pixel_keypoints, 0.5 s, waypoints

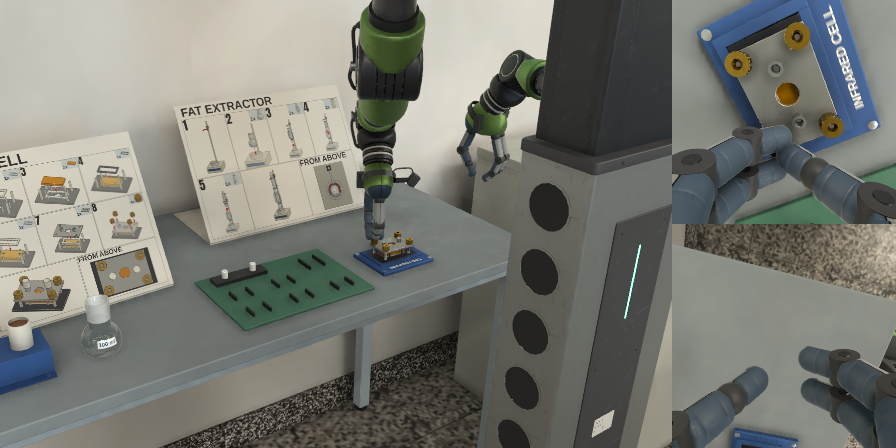R 314 -114 1620, -2 92 40, 80 25 -54, 20, tips 0 -19 146, 12 18 146, -12 18 146. L 80 19 1513, -2 91 41, 9 41 -91, 0, tips 0 4 143, 12 -4 145, -12 -5 145. Base. Camera 681, 2 -92 -40

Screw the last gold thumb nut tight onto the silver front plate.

R648340500633416501652423499t500500500i500501500m500501500 L539430502532514505540512498t500497499i500504498m500503499 B500500500
